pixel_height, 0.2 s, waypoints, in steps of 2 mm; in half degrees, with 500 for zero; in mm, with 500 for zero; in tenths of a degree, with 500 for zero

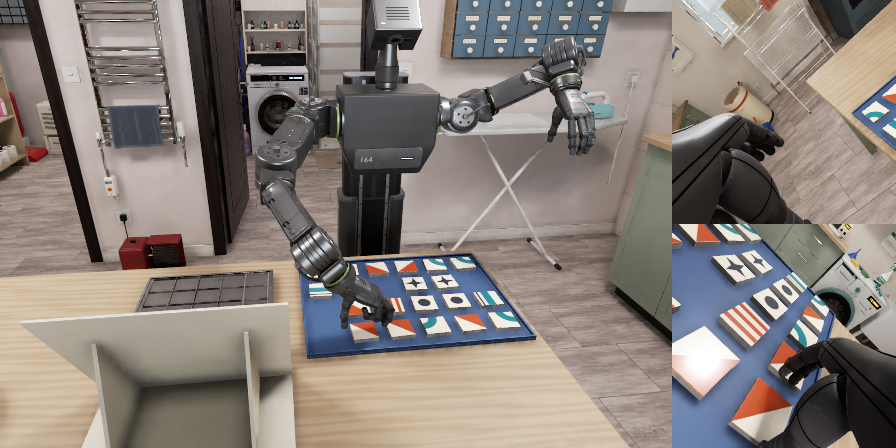R 58 578 746, 0 100 0, 99 0 16, 67, tips 12 -1 105, 20 79 106, 5 79 105, -8 34 55, -18 33 50. L 505 288 1005, 0 100 0, -13 0 99, 81, tips 13 10 103, 18 -89 104, 3 -90 105, -11 -90 102, -24 -88 86. Base. Camera 1475, 0 44 90, 100 0 0

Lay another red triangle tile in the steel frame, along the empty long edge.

R364322447500500500499t500503500i500498500m500497500l500500499 L561143593 B500500500
